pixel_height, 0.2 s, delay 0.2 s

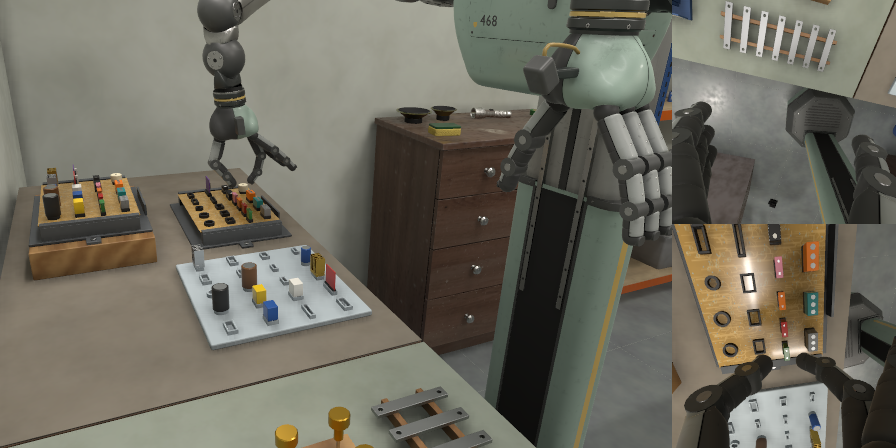R -179 326 1059, 10 99 5, 90 -11 41, 21, tips 0 -20 145, 23 100 132, 0 19 147, -23 102 129. L 228 160 492, 1 100 -1, -55 1 84, 126, tips 0 76 145, 23 -74 147, 0 -74 147, -23 -74 147. Base. Camera 433, 1 37 93, 100 -3 0

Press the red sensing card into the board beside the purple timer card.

R264192106500500499501t500500500i500503497m500500500r500500500 L571197273 B500500500
